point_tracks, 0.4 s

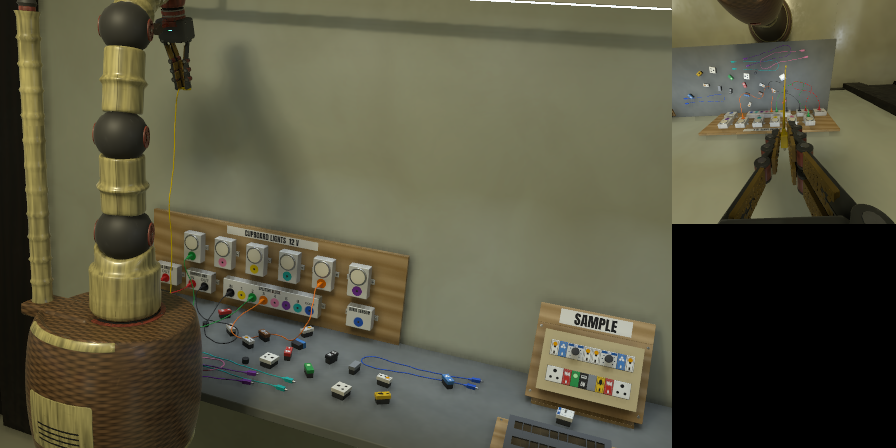R -439 -409 1819, 3 88 48, -93 -15 34, 11. Base. Camera 968, 8 -96 -27
0: (176.3, 38.8, 1.761)
1: (187.2, 81.5, 1.813)
2: (178.2, 80.7, 1.824)
base: (0.000, 0.000, 0.000)

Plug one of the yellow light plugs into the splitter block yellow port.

0: (148.9, 63.9, 1.817)
1: (158.2, 104.6, 1.871)
2: (152.6, 103.9, 1.878)
